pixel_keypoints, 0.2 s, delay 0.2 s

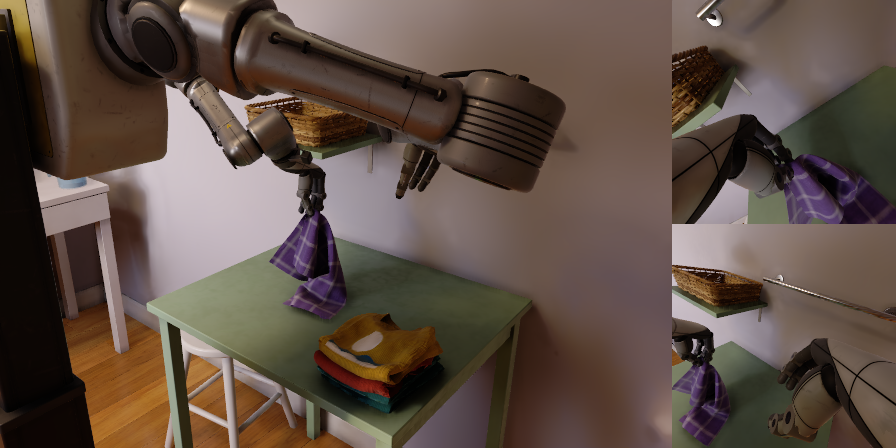R 133 -75 1097, -32 78 53, 41 -39 82, 42, tips 14 22 134, 25 80 135, 6 80 135, -12 80 131. L -59 -29 1305, -1 93 36, -55 30 -78, 0, tips 19 -51 131, 27 -63 136, 5 -58 135, -11 -53 131. Base. Camera 662, 0 -93 -36

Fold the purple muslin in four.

R593360500561450498572432502t500500500i500500500m500500500r500500501 L473405500t502481490i495520492m501507496r500500500 B500500500
